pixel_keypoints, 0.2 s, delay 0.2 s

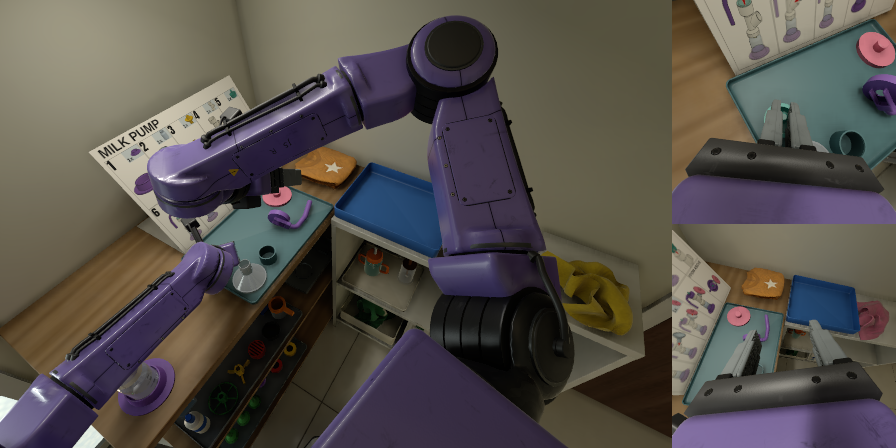R -110 -86 578, 36 -15 92, 93 2 -37, 68. L -280 70 738, -26 -3 96, 93 -27 24, 12. Base. Camera 1402, 0 -66 -76

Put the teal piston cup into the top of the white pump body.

R399432500 L368545453382532460371536463 B500500500
